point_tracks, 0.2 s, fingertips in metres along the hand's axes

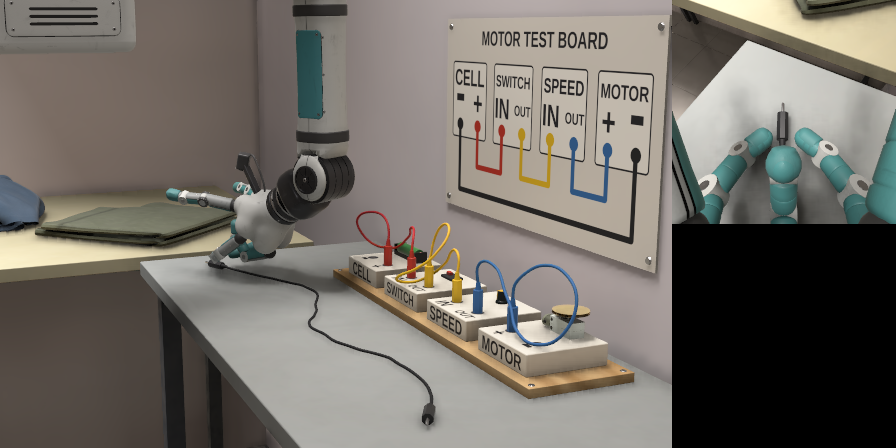R -176 40 1594, -63 43 65, 72 64 28, 92, tips 0 -123 125, 111 -36 129, 10 15 147, 12 -17 93, -18 -5 147. Base. Camera 383, -1 -98 -20
0: (268.7, 215.6, 1.516)
1: (197.6, 226.1, 1.578)
2: (250.5, 270.4, 1.610)
3 thumb: (0.000, -0.123, 0.125)
4 index: (0.111, -0.036, 0.129)
5 middle: (0.010, 0.015, 0.147)
6 ring: (0.012, -0.017, 0.093)
7 little: (-0.018, -0.005, 0.147)
base: (0.000, 0.000, 0.000)

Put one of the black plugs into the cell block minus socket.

0: (265.7, 223.8, 1.525)
1: (194.9, 234.4, 1.586)
2: (247.6, 277.6, 1.618)
3 thumb: (0.000, -0.124, 0.123)
4 index: (0.112, -0.036, 0.129)
6 ring: (0.012, -0.017, 0.092)
